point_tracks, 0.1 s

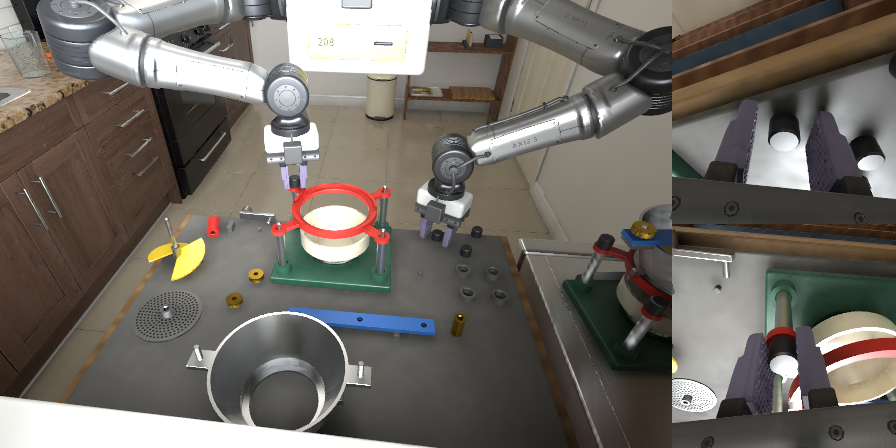R -81 -88 783, 0 79 61, 99 -9 11, 21. L 211 19 837, 0 80 60, 80 36 -48, 40. Base. Camera 549, 0 -79 -61
0: (289.0, 119.1, 0.710)
1: (282.9, 178.5, 0.781)
2: (303.9, 176.9, 0.785)
10: (446.1, 182.7, 0.765)
11: (450.1, 237.7, 0.823)
12: (423.5, 226.9, 0.851)
base: (0.000, 0.000, 0.000)

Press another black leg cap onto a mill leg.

0: (289.1, 117.0, 0.707)
1: (288.4, 176.2, 0.780)
2: (298.7, 175.4, 0.782)
10: (446.1, 182.6, 0.764)
11: (450.0, 237.6, 0.822)
12: (423.4, 226.8, 0.851)
